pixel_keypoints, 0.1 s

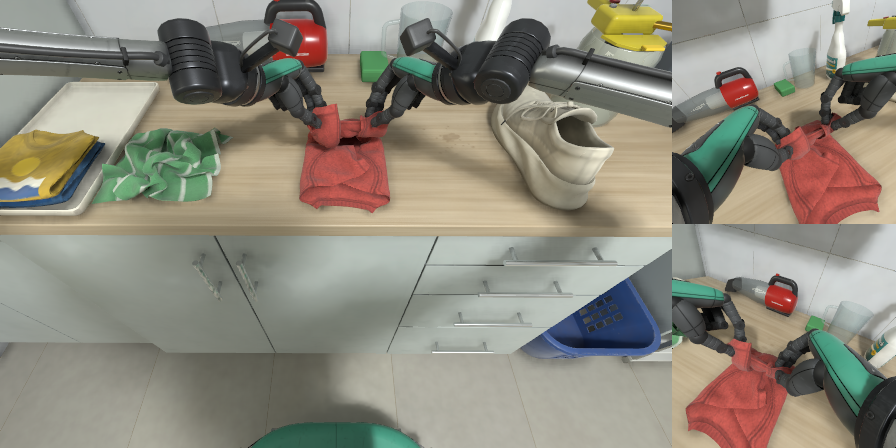R 65 -173 523, -46 45 76, -13 -88 45, 2, tips 16 40 123, 23 56 124, 7 58 124, -10 43 56, -22 42 51. L -32 -171 522, 47 46 75, -13 88 -45, 0, tips 16 -41 123, 24 -56 125, 6 -54 124, -10 -43 55, -22 -42 51. Base. Head 0 46. Camera 1293, 0 -60 -80

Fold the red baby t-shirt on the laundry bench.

R589268494540361501538350496t500504499i500498499m500498499r499500500l500500500 L433268492479364498481349496t500494498i499504498m500502499r500500500l500500500 B500500500
